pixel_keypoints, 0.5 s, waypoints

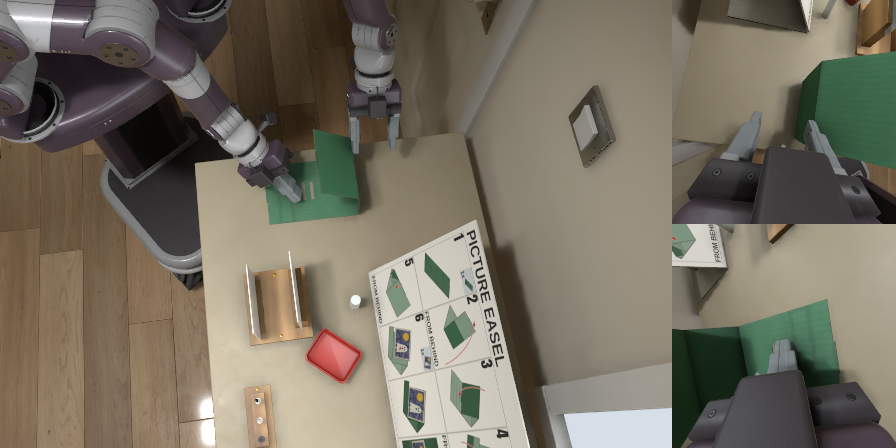R -84 -62 1205, 55 57 60, -83 28 49, 0. L 73 -157 1154, 3 78 62, -99 10 -7, 62. Base. Camera 1140, 3 -33 -95

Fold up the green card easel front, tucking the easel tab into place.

R421398502462452502454456502 L509287476484377477537371478 B500500500
